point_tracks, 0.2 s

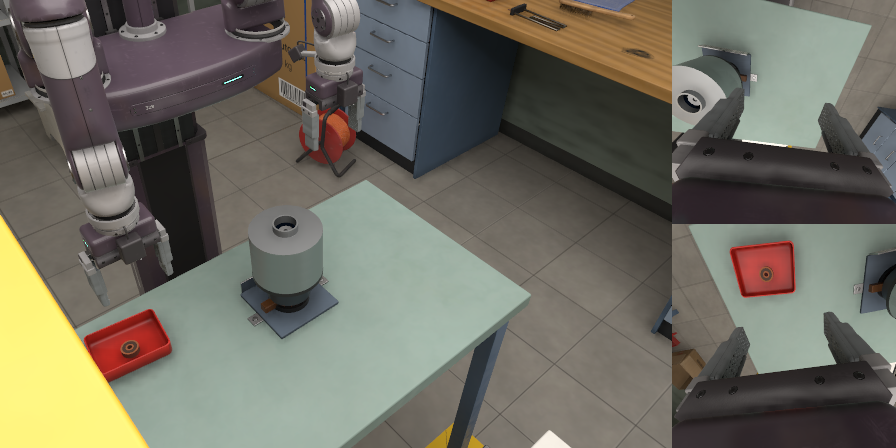R -314 87 916, -2 74 67, 78 -41 47, 94. L -4 -172 1100, -2 75 66, 77 -41 49, 94. Base. Camera 886, 2 -75 -66
0: (115.9, 221.5, 0.836)
1: (98.2, 295.8, 0.889)
2: (167.1, 262.7, 0.944)
10: (333.7, 72.6, 1.021)
11: (355.7, 121.4, 1.128)
12: (308.7, 142.0, 1.073)
base: (0.000, 0.000, 0.000)

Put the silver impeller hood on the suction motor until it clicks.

done
